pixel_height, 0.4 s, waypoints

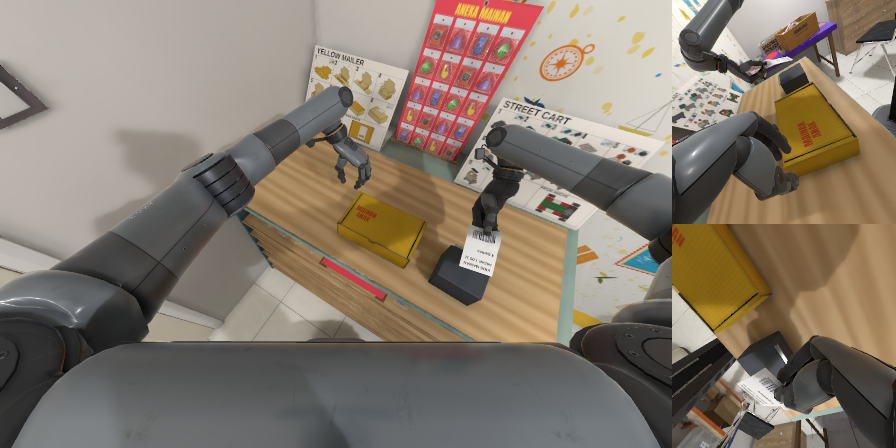R 382 497 288, -25 20 -95, 5 98 19, 0, tips 17 39 123, 24 52 124, 6 51 124, -13 47 121. L 45 524 484, -4 99 -10, -93 -1 36, 29, tips 17 -24 124, 26 -69 125, 6 -69 125, -15 -70 121. Base. Head 0 58. Camera 666, 0 85 53, 100 0 0

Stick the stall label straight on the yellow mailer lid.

R469225181507450499500t501510497i500495498m500495497r500500500 L349180142500500500501t500500500i500500500m500499500r500500500 B500500500
